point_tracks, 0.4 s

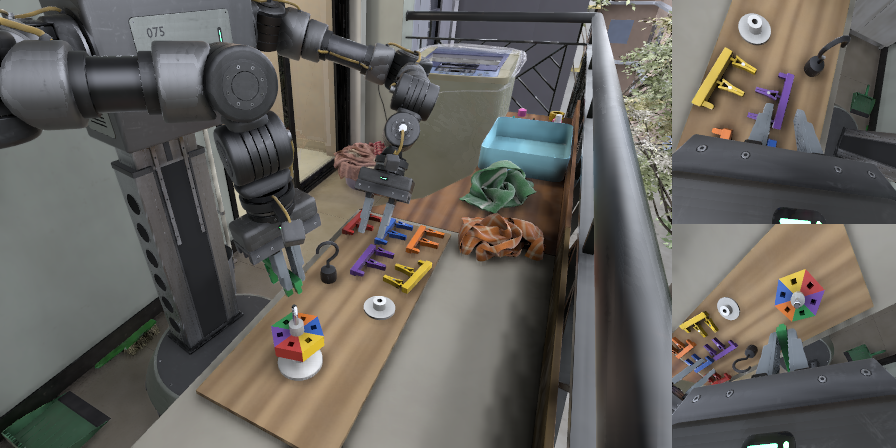R -66 78 588, 15 80 58, -76 47 -45, 12. L 74 12 826, -28 96 3, -91 -28 31, 30. Camera 525, -3 -85 -53
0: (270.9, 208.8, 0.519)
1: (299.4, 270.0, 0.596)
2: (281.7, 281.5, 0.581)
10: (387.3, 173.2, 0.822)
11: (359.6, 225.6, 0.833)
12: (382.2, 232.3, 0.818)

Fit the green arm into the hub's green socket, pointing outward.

0: (269.9, 234.0, 0.527)
1: (284.2, 297.7, 0.597)
2: (273.6, 304.6, 0.585)
10: (385.9, 181.6, 0.833)
11: (359.6, 233.4, 0.848)
12: (381.4, 240.0, 0.828)
